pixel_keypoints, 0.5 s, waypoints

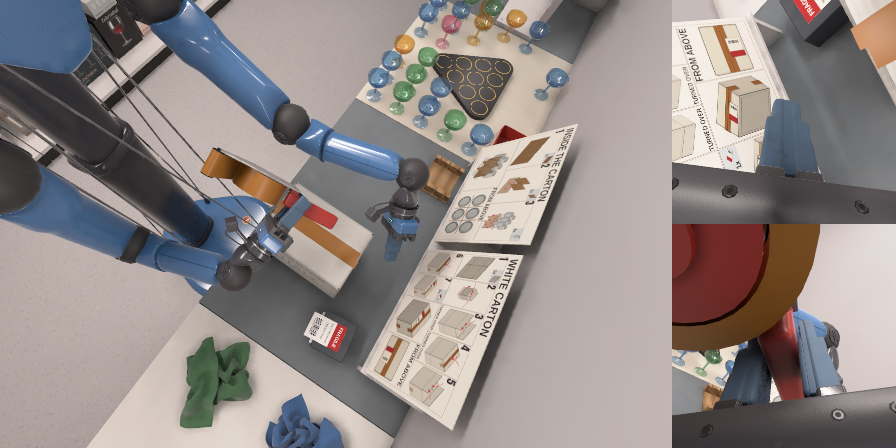R -76 -50 708, 68 -74 -2, 31 32 -90, 26. L 141 82 822, -13 86 48, -28 -50 82, 0. Base. Camera 1105, 7 -32 -94

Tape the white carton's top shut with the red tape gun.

R423520512458460496461466533 L561486501549544499551550499
